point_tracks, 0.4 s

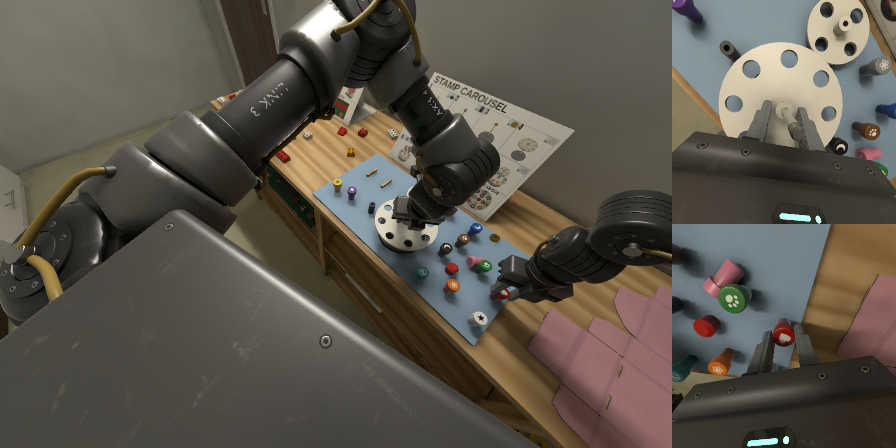R 407 165 543, 0 56 83, 90 35 -24, 29. L 198 -11 618, 7 21 98, 98 15 -10, 34. Camera 597, 0 -56 -83
0: (540.7, 272.8, 0.443)
1: (492.1, 287.0, 0.549)
2: (513.9, 295.6, 0.537)
10: (420.0, 206.8, 0.501)
11: (416.8, 220.4, 0.615)
12: (396.8, 217.6, 0.620)

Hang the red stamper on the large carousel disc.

0: (535.0, 267.4, 0.440)
1: (488.3, 283.0, 0.545)
2: (507.9, 290.7, 0.535)
10: (419.5, 203.2, 0.461)
11: (416.2, 219.3, 0.575)
12: (394.8, 216.3, 0.580)
